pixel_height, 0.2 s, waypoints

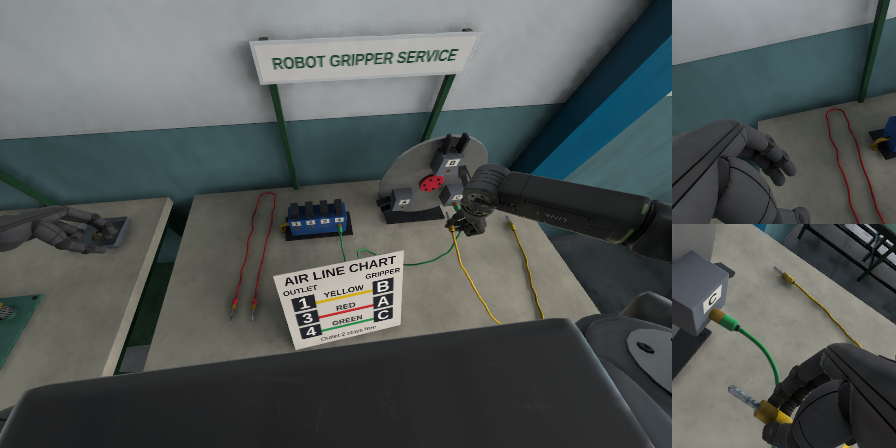R 327 534 332, -36 93 11, 93 37 -1, 9, tips 12 27 104, 19 48 105, 6 50 105, -8 35 48, -18 34 43. L -422 358 192, 48 88 -1, 33 -19 -93, 27, tips 12 -20 104, 20 -59 105, 5 -59 105, -8 -33 55, -18 -33 50. Base. Camera 702, 0 84 54, 100 0 0

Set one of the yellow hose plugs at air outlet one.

R430225169495504506491t504520492i498489496m499490495r500500500l500501500 L102239344500500500501t500500500i500499500m500499500l500500500 B500500500
